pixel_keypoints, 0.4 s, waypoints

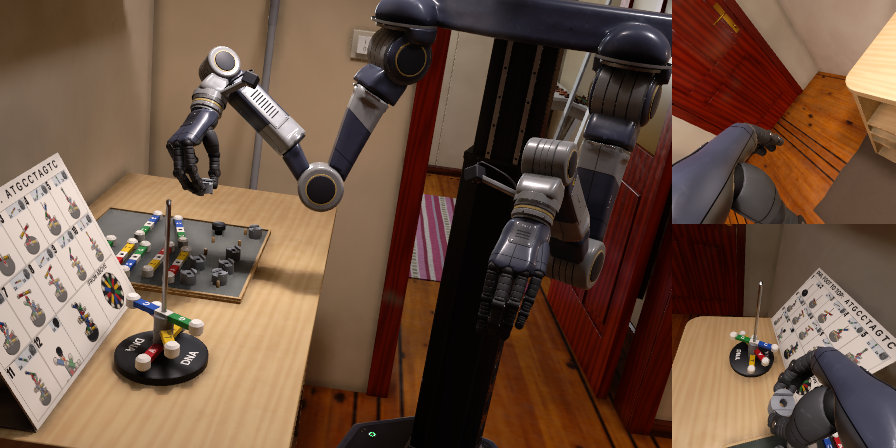R -240 -73 1337, 19 97 14, -59 23 -78, 23, tips 14 27 124, 23 63 125, 6 66 125, -10 42 56, -22 42 51. L 232 126 1067, -12 93 35, 41 -28 87, 96, tips 15 12 123, 21 -106 124, 4 -106 125, -13 -107 122, -28 -104 102. Base. Camera 1417, 12 -93 -35

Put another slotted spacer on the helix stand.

R318300359344406371336411374t501514497i499494498m500492497r500500500l500500500 L674515500665606500648651500 B500500500
